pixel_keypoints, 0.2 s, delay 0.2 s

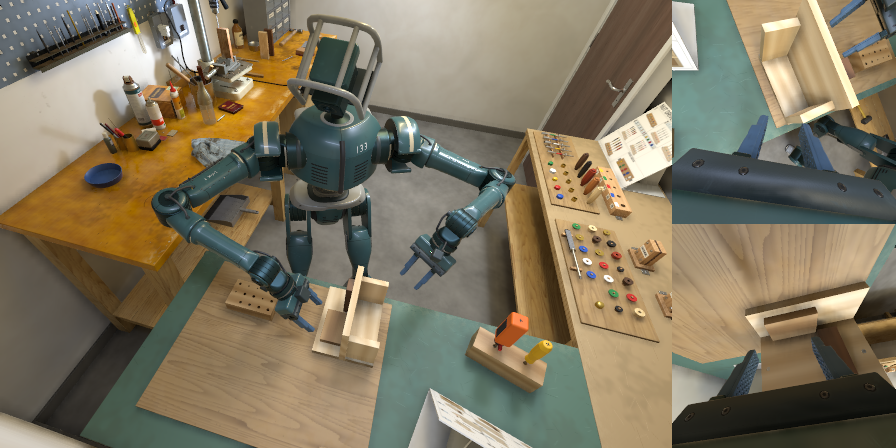R -63 254 925, 54 66 52, 22 -71 67, 74. L 212 152 926, -50 74 46, -64 -67 37, 44. Base. Camera 978, 5 -67 -74

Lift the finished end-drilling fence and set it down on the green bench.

R412596454436657456448611459 L561547440535584458556602469 B500500500
